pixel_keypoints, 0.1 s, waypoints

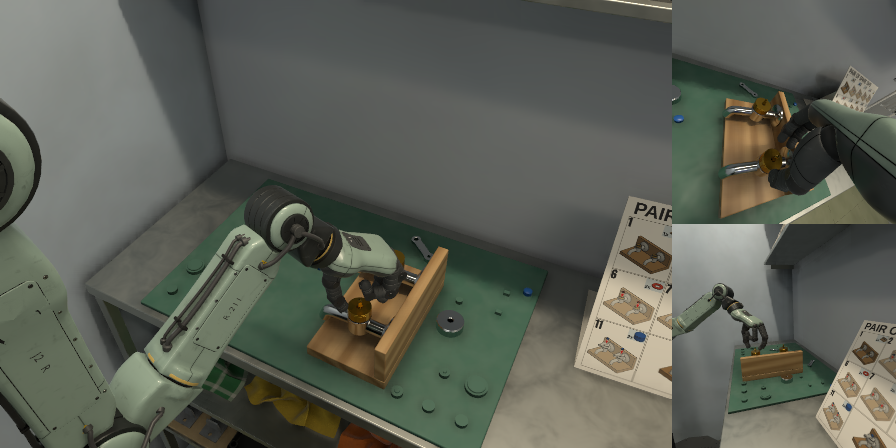R 41 117 925, 4 75 66, 91 -30 28, 48, tips 19 23 148, 30 90 150, 8 90 150, -13 48 79. Base. Camera 841, -3 -75 -66

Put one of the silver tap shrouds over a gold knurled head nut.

R536506480515600481556578483t500498500i500502500m500502500r500500499 B500500499
